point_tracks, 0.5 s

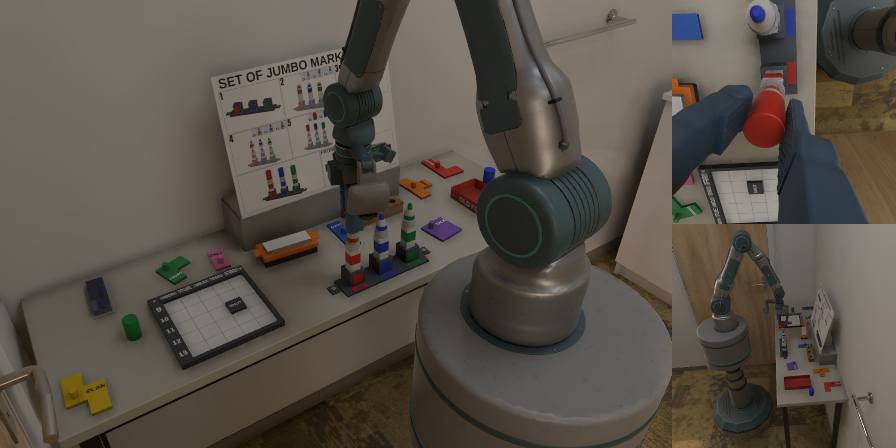R 34 0 1104, 3 82 56, 21 55 -81, 27. Base. Camera 784, -2 -82 -57
0: (352.5, 167.7, 1.036)
1: (350.2, 216.5, 1.123)
2: (356.1, 230.1, 1.085)
base: (0.000, 0.000, 0.000)

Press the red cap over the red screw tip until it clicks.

0: (352.6, 174.4, 1.043)
1: (350.9, 224.0, 1.126)
2: (355.3, 234.3, 1.097)
